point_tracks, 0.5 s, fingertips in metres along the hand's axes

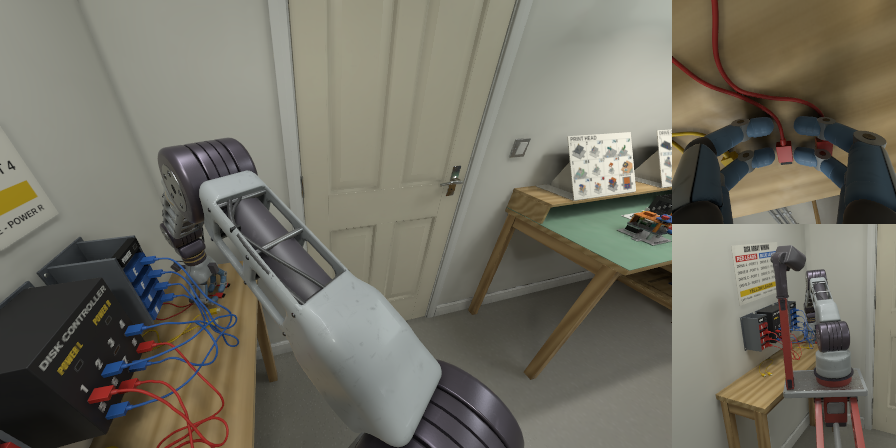R -394 233 769, 9 86 50, 10 -51 86, 19, tips 19 -17 130, 18 18 131, -18 18 131, -18 -18 131. Base. Camera 1414, 0 -86 -51
0: (199.0, 266.7, 0.709)
1: (209.6, 300.1, 0.752)
2: (216.1, 290.8, 0.786)
3 thumb: (0.019, -0.017, 0.130)
4 index: (0.018, 0.018, 0.131)
5 middle: (-0.018, 0.018, 0.131)
6 ring: (-0.018, -0.018, 0.131)
base: (0.000, 0.000, 0.000)

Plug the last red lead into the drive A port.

0: (199.0, 267.1, 0.710)
1: (210.4, 299.2, 0.758)
2: (215.3, 292.2, 0.783)
3 thumb: (0.019, -0.013, 0.130)
4 index: (0.018, 0.013, 0.130)
5 middle: (-0.018, 0.014, 0.130)
6 ring: (-0.018, -0.013, 0.131)
